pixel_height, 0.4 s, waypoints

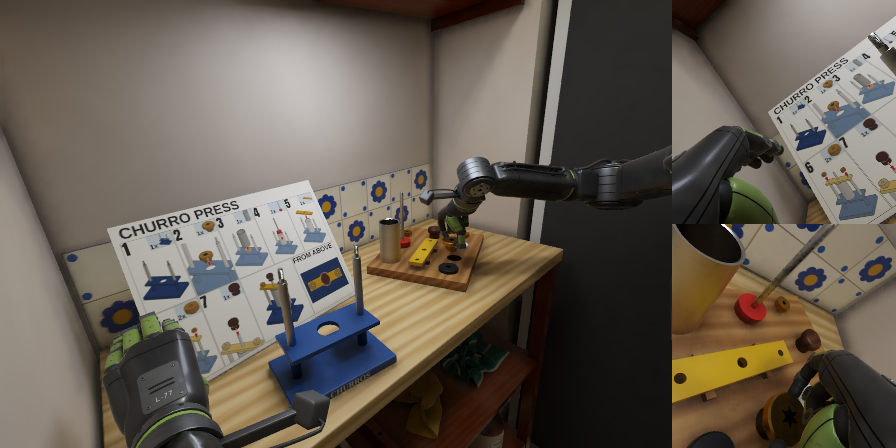R 272 339 751, 10 99 1, -11 0 99, 25, tips 16 20 107, 17 76 107, 6 45 63, -10 43 55, -22 42 51. L -218 275 303, -45 64 63, 37 77 -52, 96, tips 15 12 123, 21 -106 124, 4 -106 125, -13 -107 122, -28 -104 102. Base. Camera 407, -3 32 95, 100 9 0

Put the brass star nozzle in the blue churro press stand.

R428222162500488500485t501514495i502486496m500500500r500500500l501499500 L175371132500500500500m500500500 B500500500
